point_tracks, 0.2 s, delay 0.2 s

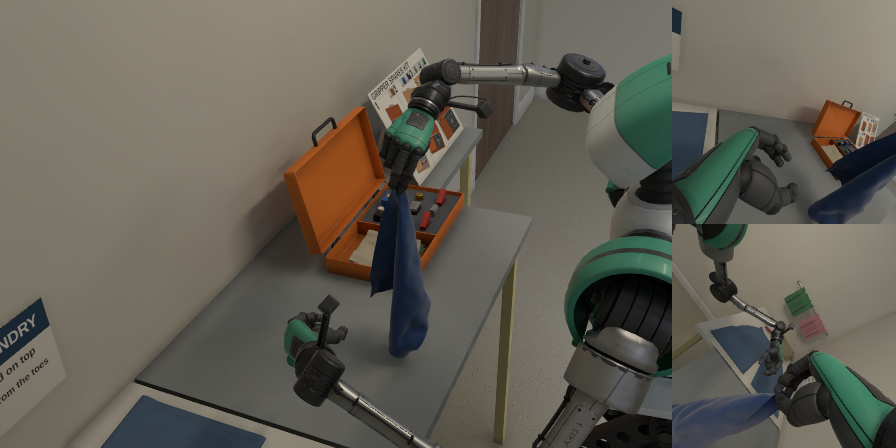R 115 -71 1385, -33 87 36, -27 28 -92, 0, tips 16 43 122, 23 55 124, 6 54 123, -10 43 56, -22 42 51. L -10 178 1311, 51 -4 86, 84 21 -50, 30, tips 15 -24 124, 24 -70 125, 6 -69 125, -10 -40 66, -21 -39 60. Base. Camera 1838, -6 -86 -51
0: (422.4, 123.1, 1.342)
1: (399.2, 182.5, 1.394)
2: (397.1, 185.1, 1.376)
3: (0.016, 0.043, 0.122)
4: (0.023, 0.055, 0.124)
5: (0.006, 0.054, 0.123)
6: (-0.010, 0.043, 0.056)
7: (-0.022, 0.042, 0.051)
10: (289.9, 337.9, 1.208)
11: (341.5, 330.2, 1.299)
12: (317.0, 322.2, 1.323)
13: (0.015, -0.024, 0.124)
14: (0.024, -0.070, 0.125)
15: (0.006, -0.069, 0.125)
16: (-0.010, -0.040, 0.066)
17: (-0.021, -0.039, 0.060)
base: (0.000, 0.000, 0.000)

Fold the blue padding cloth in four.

0: (424.8, 121.7, 1.343)
1: (403.1, 183.1, 1.388)
2: (403.1, 185.7, 1.369)
3: (0.017, 0.051, 0.119)
4: (0.022, 0.050, 0.122)
5: (0.005, 0.051, 0.122)
6: (-0.010, 0.044, 0.056)
7: (-0.021, 0.042, 0.051)
10: (287.9, 345.6, 1.236)
11: (343.9, 333.1, 1.316)
12: (320.9, 324.0, 1.345)
15: (0.006, -0.070, 0.125)
